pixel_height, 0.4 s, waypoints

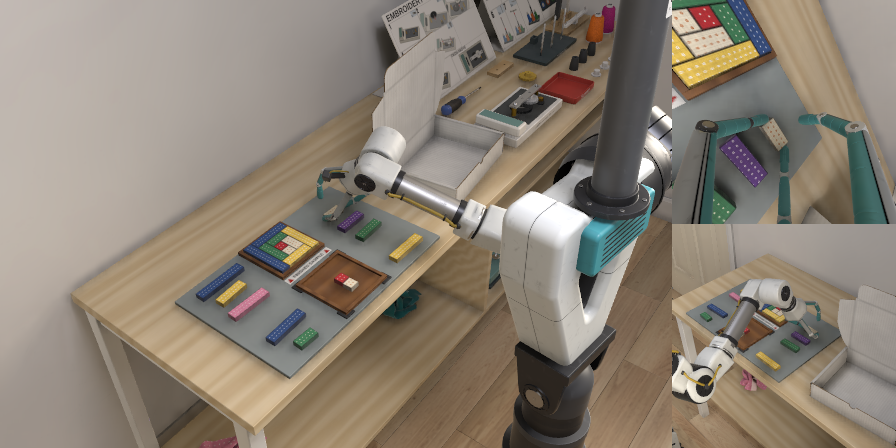R -76 1061 1386, -44 80 41, 28 -31 91, 54, tips 0 -33 200, 27 16 199, -30 18 200. Base. Camera 1094, -4 63 78, 100 6 0

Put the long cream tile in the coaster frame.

R329203040500500500498t500501500i500500500m502497500
